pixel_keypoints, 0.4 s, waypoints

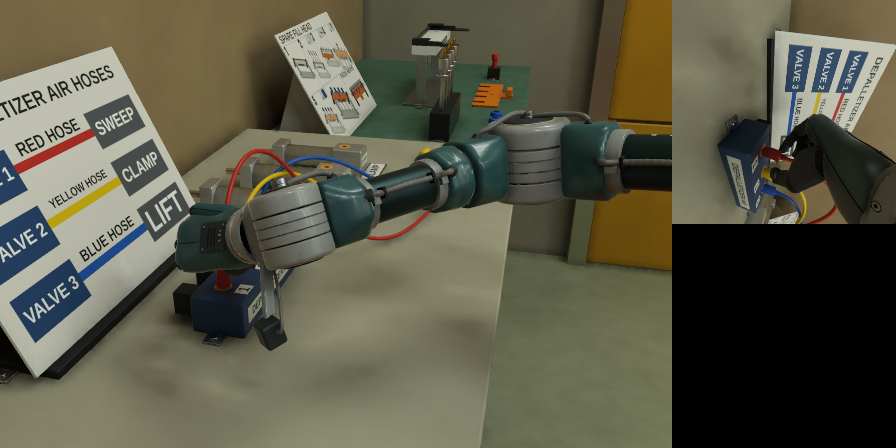R -137 47 860, 5 17 98, -100 -3 6, 14, tips 15 24 125, 16 63 124, 7 43 74, -10 40 66, -21 39 60. Base. Camera 1332, -1 -91 -41

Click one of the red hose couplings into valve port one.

R377533497408553498390552497t500500499i500497500m500501500r500500500l500500500 B500500501
